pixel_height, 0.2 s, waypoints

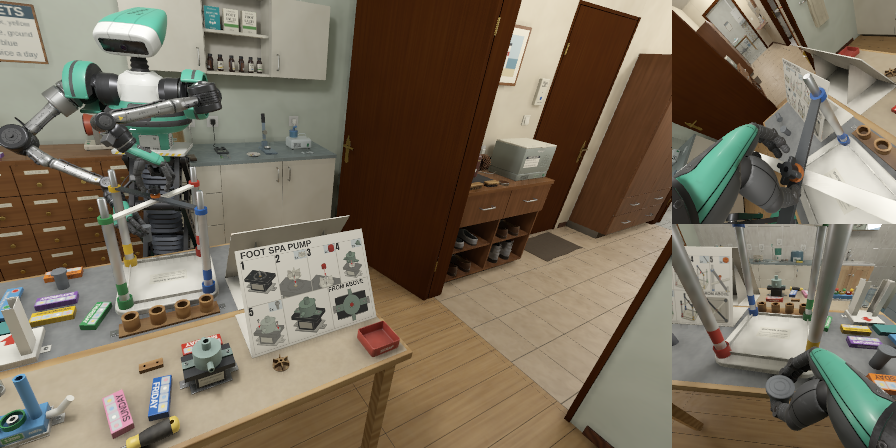R -698 675 1187, 55 82 17, 28 0 -96, 20, tips 15 27 124, 23 62 125, 6 62 125, -10 43 56, -22 42 51. L -531 412 1000, 0 100 0, -91 0 -41, 48, tips 15 -15 124, 24 -78 125, 6 -78 125, -10 -40 66, -22 -39 59. Base. Camera 772, 4 44 90, 100 -8 0

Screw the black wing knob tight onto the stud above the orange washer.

R144230097500500500485t501518495i499490497m499492497r500500500l500500500 L154186361500504500491t500495500i500505500m500505500r500500500l500500500 B500500500
